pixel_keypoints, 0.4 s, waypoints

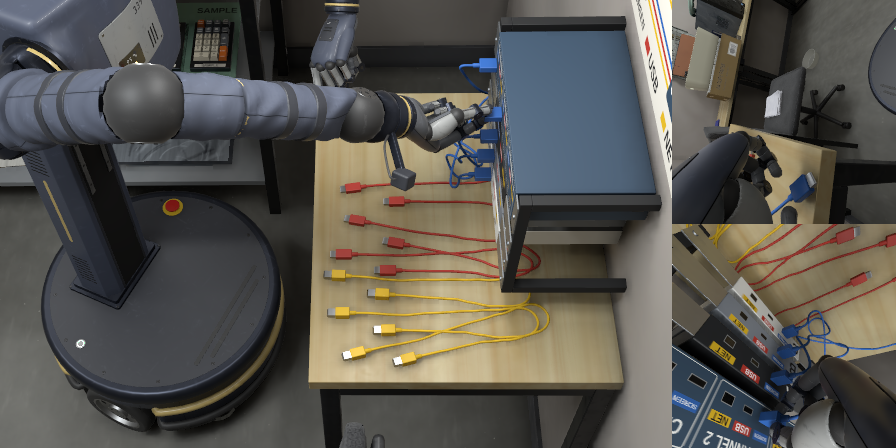R 212 -157 1471, 93 -33 15, -2 37 93, 0, tips 14 36 124, 16 58 126, 7 45 66, -10 42 58, -22 41 52. L 19 -234 1789, 41 72 56, 61 -68 42, 19, tips 17 -23 106, 17 -71 107, 6 -43 74, -10 -40 66, -22 -39 60. Camera 1394, -3 -55 -84

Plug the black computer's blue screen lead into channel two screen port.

R565378499643327490638350507t502482501i499519500m499499511r500498507l500499506 L480234514514307512503325514t500495500i500504500m500500500r500500499l500499500
